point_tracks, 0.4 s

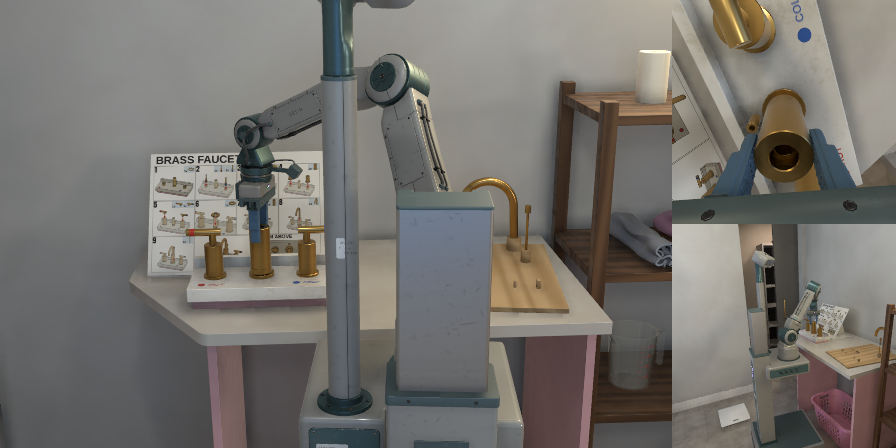R -166 20 1844, 1 95 30, -22 29 -93, 44. Base. Camera 706, -2 -96 -29
0: (256.1, 178.5, 1.809)
1: (262.7, 227.8, 1.874)
2: (253.8, 236.7, 1.815)
base: (0.000, 0.000, 0.000)

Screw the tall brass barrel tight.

0: (256.1, 178.6, 1.809)
1: (263.3, 227.2, 1.879)
2: (253.0, 237.5, 1.810)
